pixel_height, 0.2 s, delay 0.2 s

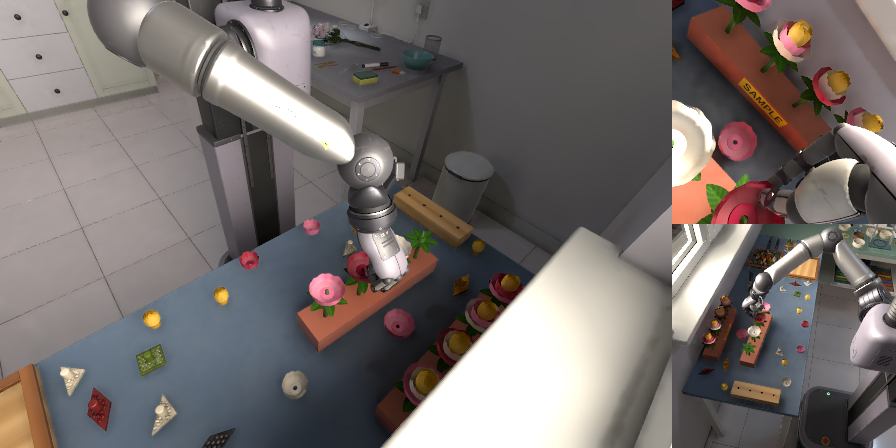R 88 425 316, -17 96 21, 59 26 -76, 0, tips 12 33 104, 14 46 105, 5 37 59, -8 34 53. Base. Camera 549, 4 70 71, 100 -6 0

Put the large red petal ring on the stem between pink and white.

R374277122t500502499i500498499m500500500r500500501
